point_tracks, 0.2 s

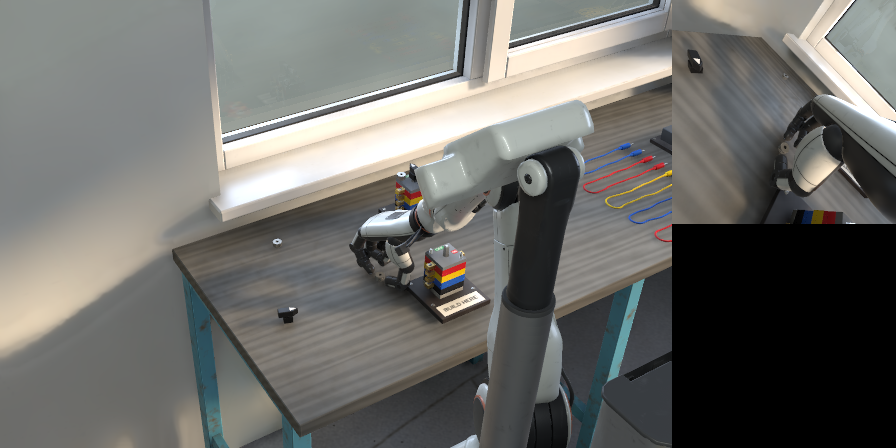R 92 114 1766, -3 79 61, -71 -45 54, 16, tips 24 40 155, 24 93 157, 9 61 105, -14 57 94, -31 55 85. Base. Camera 1128, 0 -81 -59
0: (382.9, 232.7, 1.692)
1: (385.9, 282.1, 1.756)
2: (372.8, 273.7, 1.775)
3: (0.024, 0.040, 0.155)
4: (0.024, 0.093, 0.157)
5: (0.009, 0.061, 0.105)
6: (-0.014, 0.057, 0.094)
7: (-0.031, 0.055, 0.085)
base: (0.000, 0.000, 0.000)

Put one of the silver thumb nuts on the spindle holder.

0: (382.9, 232.7, 1.692)
1: (384.4, 281.1, 1.758)
2: (374.3, 274.6, 1.773)
3: (0.024, 0.046, 0.155)
4: (0.024, 0.088, 0.157)
5: (0.009, 0.062, 0.105)
7: (-0.030, 0.056, 0.085)
